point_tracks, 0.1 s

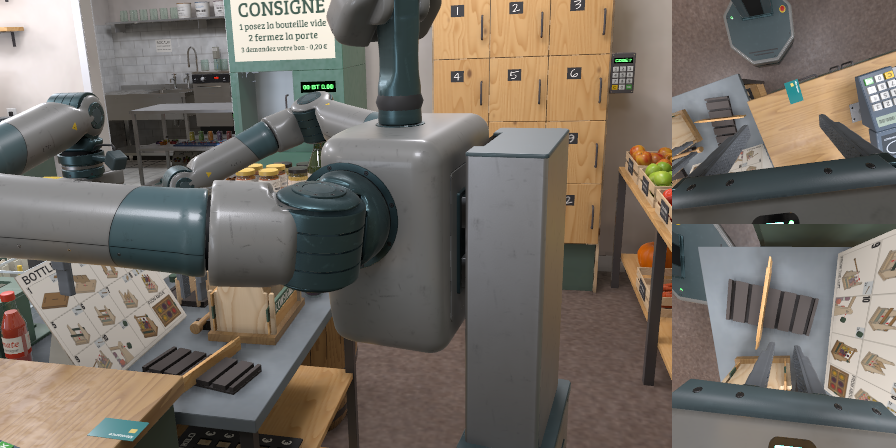R -327 159 1535, 5 96 28, -92 -7 39, 34. L -391 81 1105, 5 96 27, -42 27 -87, 128. Base. Camera 724, -5 -96 -28
0: (187.1, 242.5, 1.501)
1: (202.7, 293.4, 1.525)
2: (183.2, 290.8, 1.546)
10: (87.5, 201.5, 1.072)
11: (63.8, 287.6, 1.041)
12: (129.1, 257.9, 1.169)
base: (0.000, 0.000, 0.000)

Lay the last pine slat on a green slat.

0: (194.7, 268.8, 1.461)
1: (210.1, 321.0, 1.483)
2: (190.3, 317.6, 1.506)
10: (87.6, 201.5, 1.072)
11: (63.9, 287.6, 1.041)
12: (129.2, 257.8, 1.169)
